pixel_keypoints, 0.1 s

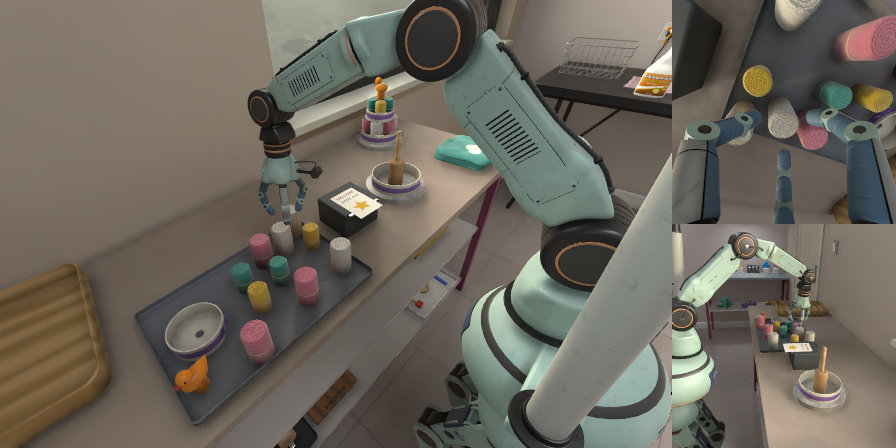R -126 -31 758, 2 84 54, -74 38 -56, 59, tips 0 -37 147, 32 19 147, -32 19 147. Base. Camera 595, -5 -77 -64

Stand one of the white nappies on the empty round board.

R437417499458475502429494496t500500500i500500500m500500500
